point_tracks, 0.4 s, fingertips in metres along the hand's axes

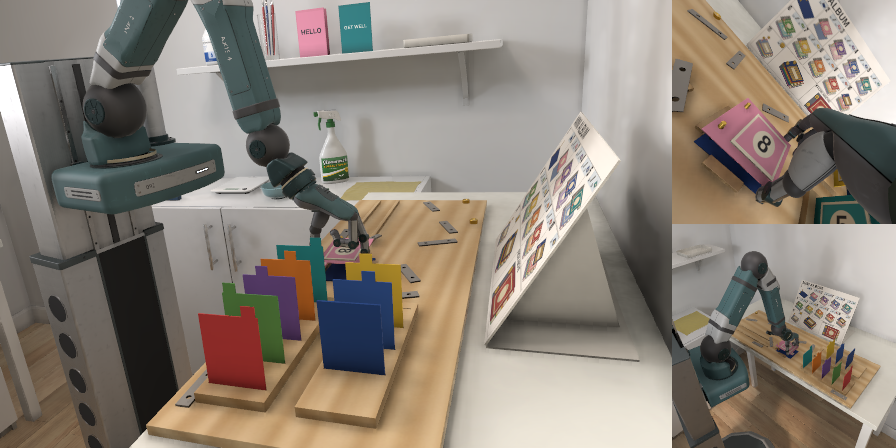R 7 59 956, 7 97 24, 95 1 -30, 53, tips 15 0 125, 15 92 125, 6 43 72. Base. Camera 414, -9 -95 -31
0: (334.5, 190.5, 0.927)
1: (320.2, 255.1, 0.967)
2: (358.5, 256.2, 0.945)
3 thumb: (0.015, 0.000, 0.125)
4 index: (0.015, 0.092, 0.125)
5 middle: (0.006, 0.043, 0.072)
base: (0.000, 0.000, 0.000)

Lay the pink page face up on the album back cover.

0: (336.0, 206.5, 0.936)
1: (323.2, 269.9, 0.975)
2: (359.1, 271.0, 0.954)
3 thumb: (0.015, 0.003, 0.125)
4 index: (0.015, 0.089, 0.126)
